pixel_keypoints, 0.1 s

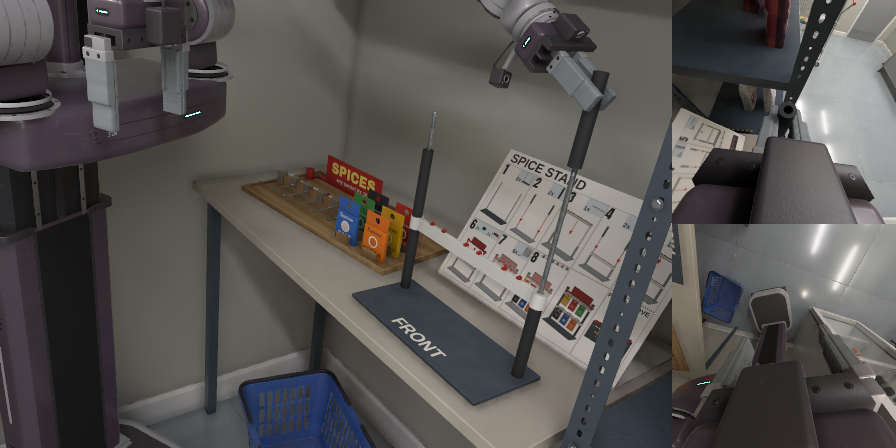R -219 -129 679, -9 91 41, -47 32 -82, 94. L 341 -166 788, 39 80 -46, -85 12 -51, 19. Base. Camera 601, 10 -91 -41

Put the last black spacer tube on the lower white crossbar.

R302162501 L706231505751320512760320499 B500500500
